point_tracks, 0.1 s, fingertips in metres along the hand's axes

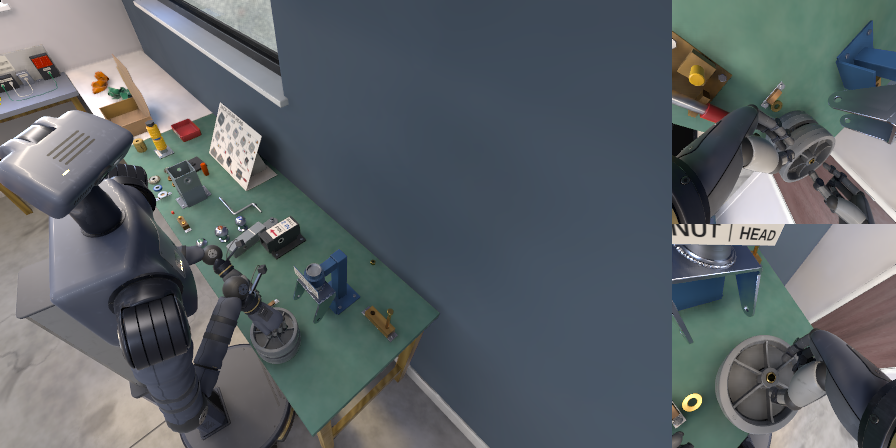R -203 335 1089, -9 61 79, 89 40 -21, 28, tips 15 17 125, 15 77 126, 6 44 74, -10 40 66, -21 39 60. L -286 265 1184, 64 57 -51, -22 -50 -84, 3, tips 15 -38 125, 24 -56 125, 6 -56 125, -10 -40 66, -21 -39 60. Base. Camera 1178, -2 -65 -76
0: (270.7, 310.7, 0.994)
1: (266.8, 322.0, 1.094)
2: (279.3, 328.9, 1.084)
3 thumb: (0.015, 0.017, 0.125)
4 index: (0.015, 0.077, 0.126)
5 middle: (0.006, 0.044, 0.074)
6 ring: (-0.010, 0.040, 0.066)
7 little: (-0.021, 0.039, 0.060)
10: (238.0, 275.5, 1.245)
11: (253.3, 296.5, 1.174)
12: (256.0, 298.6, 1.194)
13 thumb: (0.015, -0.038, 0.125)
14 index: (0.024, -0.056, 0.125)
15 middle: (0.006, -0.056, 0.125)
16 ring: (-0.010, -0.040, 0.066)
17 little: (-0.021, -0.039, 0.060)
base: (0.000, 0.000, 0.000)

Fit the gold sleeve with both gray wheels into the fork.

0: (265.2, 307.9, 1.001)
1: (265.3, 321.7, 1.099)
2: (277.8, 327.6, 1.085)
5 middle: (0.006, 0.043, 0.075)
10: (237.9, 275.5, 1.245)
11: (253.2, 296.5, 1.174)
12: (256.0, 298.6, 1.194)
13 thumb: (0.015, -0.037, 0.125)
14 index: (0.023, -0.056, 0.125)
